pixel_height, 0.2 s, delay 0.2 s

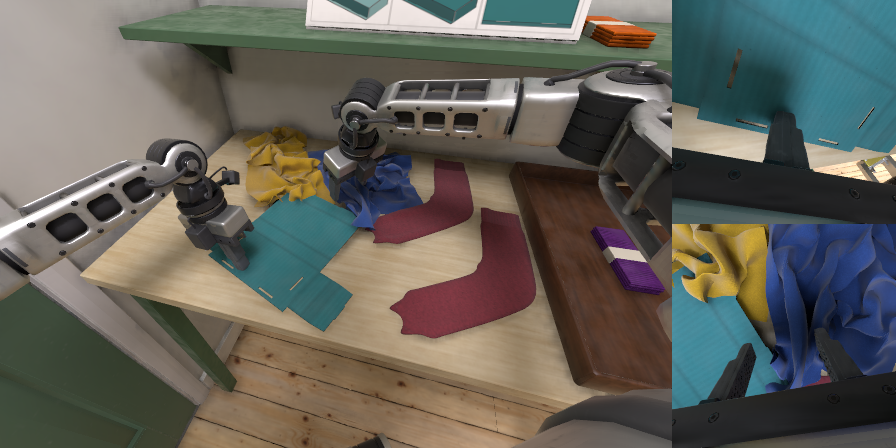R 27 364 487, -7 95 31, 81 -13 57, 66. L -177 414 320, 22 97 -10, 88 -24 -41, 0. Base. Head -18 45. Camera 428, 0 70 71, 100 0 0

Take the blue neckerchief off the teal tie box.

R364200019502532518500 L241264006499500500500 B500500500 E500500
